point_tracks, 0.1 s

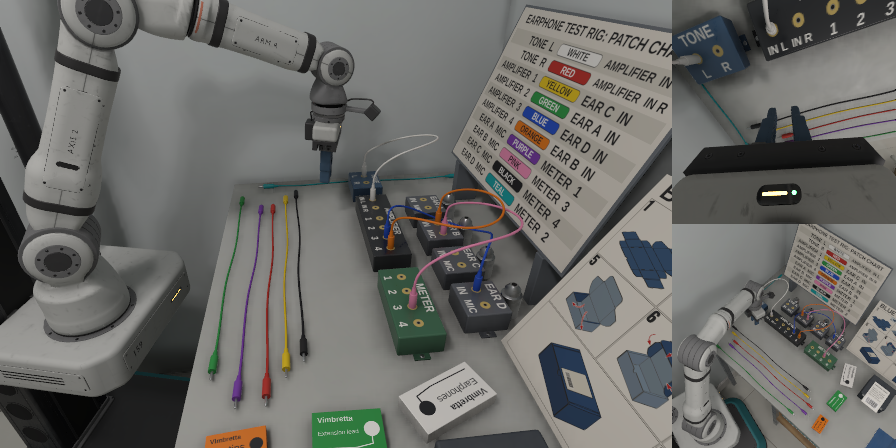R -22 -107 894, -6 85 53, -11 52 -85, 20. Camera 1281, -1 -85 -53
0: (327.5, 117.9, 0.830)
1: (325.9, 169.0, 0.911)
2: (323.6, 177.0, 0.877)

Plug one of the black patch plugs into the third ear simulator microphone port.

0: (329.7, 120.6, 0.830)
1: (324.7, 170.4, 0.913)
2: (319.5, 178.2, 0.880)
